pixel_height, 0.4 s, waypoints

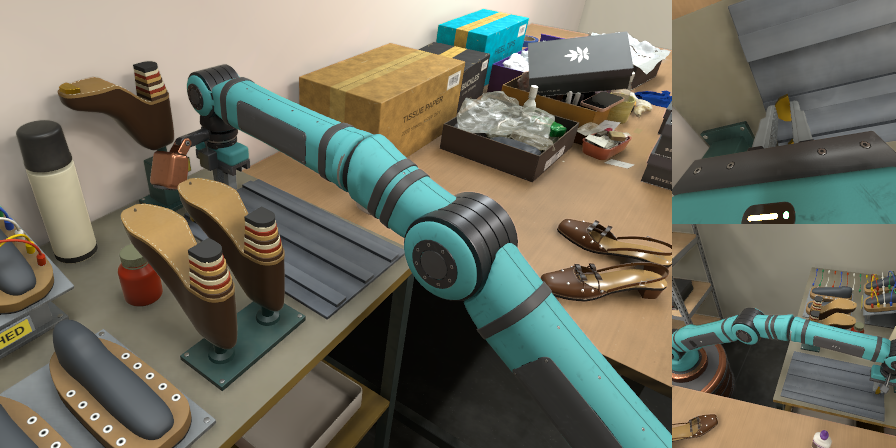R -210 591 947, 0 100 0, 77 -1 -64, 19. Base. Camera 622, 2 57 82, 100 -3 0

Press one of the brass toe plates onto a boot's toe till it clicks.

R212160156500498501491 B500500500
